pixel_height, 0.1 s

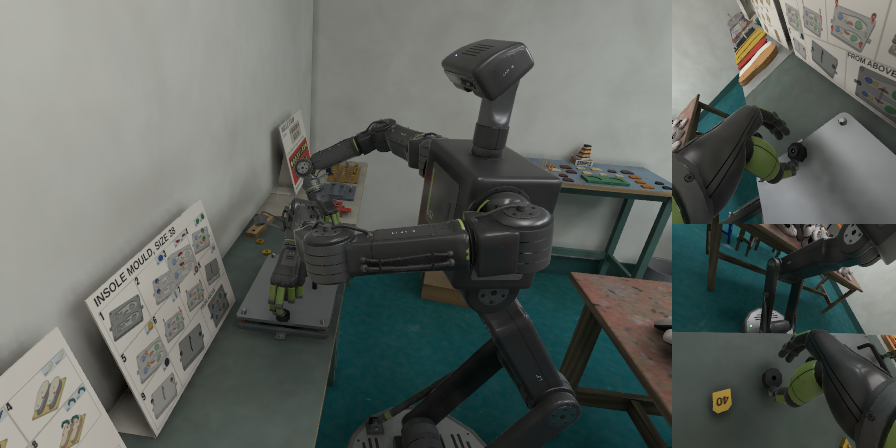R 3 653 1303, 1 100 1, 69 0 -72, 48, tips 15 15 125, 23 78 125, 6 78 125, -10 40 66, -22 39 59. L -96 615 819, 0 100 0, 21 0 98, 42, tips 15 -18 124, 23 -75 125, 6 -75 126, -10 -40 66, -22 -39 59. Base. Camera 699, 2 44 90, 100 -5 0

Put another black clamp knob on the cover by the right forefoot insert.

R325226051500501500499t500500500i500500500m500501500r500500500l500500500 L283308064500500500491t500495500i500505500m500505500r500500500l501500501 B500500500
